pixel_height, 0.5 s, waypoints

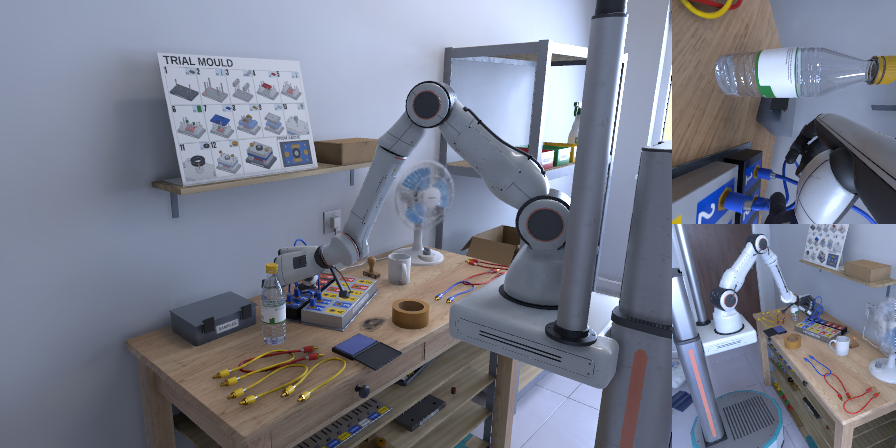R -143 555 1389, -19 64 74, -98 -5 -21, 31, tips 24 30 157, 23 102 158, 9 62 106, -14 57 95, -30 55 85. Base. Camera 641, 0 25 97, 100 0 0

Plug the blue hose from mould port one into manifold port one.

R287268146500481501499t499501500i499500500m500500500r500501498l501500499 B500500500
